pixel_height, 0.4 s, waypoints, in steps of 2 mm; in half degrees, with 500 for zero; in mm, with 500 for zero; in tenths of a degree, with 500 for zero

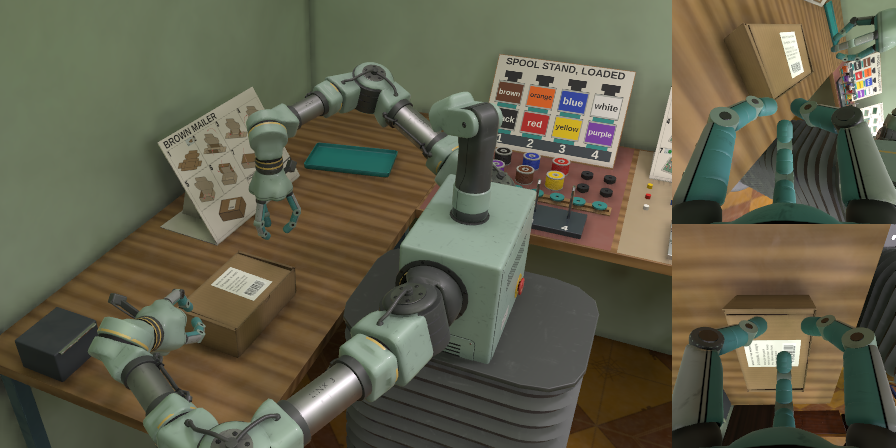R -151 847 1320, 0 100 0, 54 0 -84, 41, tips 0 -28 147, 25 14 147, -25 14 146. L -285 829 988, 21 49 85, 5 -87 49, 18, tips 0 17 146, 15 -8 147, -15 -8 146. Base. Camera 1817, -1 54 84, 100 1 0

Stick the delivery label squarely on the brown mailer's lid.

R293201497500499499499t500500500i501501500m500500500 L186317494500500500501t500500500i501501501m500500500 B500500499
